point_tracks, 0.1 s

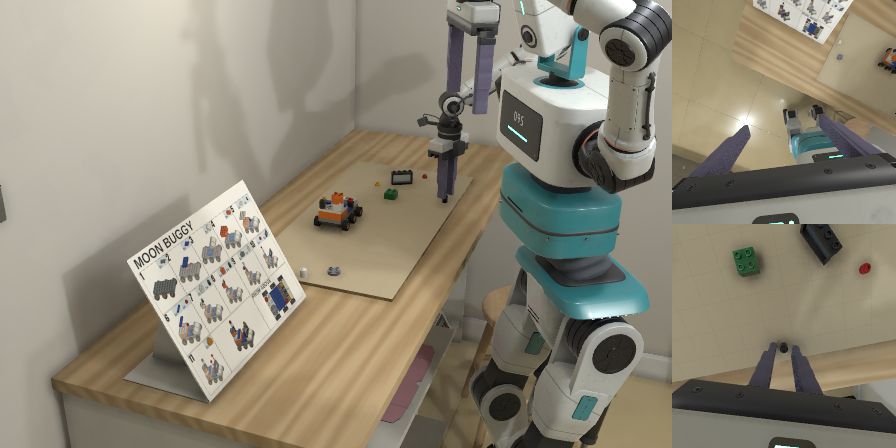R 312 -90 2298, 0 91 42, 67 -31 67, 28. L 229 -226 1424, 0 91 42, -19 -41 89, 128. Base. Camera 923, 0 -91 -42
0: (447.3, 151.2, 2.248)
1: (439.8, 193.6, 2.282)
2: (449.7, 188.8, 2.314)
10: (470.1, 25.8, 1.374)
11: (451.8, 83.7, 1.490)
12: (479.9, 106.6, 1.358)
base: (0.000, 0.000, 0.000)

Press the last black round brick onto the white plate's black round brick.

0: (447.2, 153.6, 2.251)
1: (439.7, 195.9, 2.284)
2: (449.6, 191.1, 2.317)
10: (470.0, 25.8, 1.374)
11: (451.7, 83.7, 1.490)
12: (479.8, 106.6, 1.358)
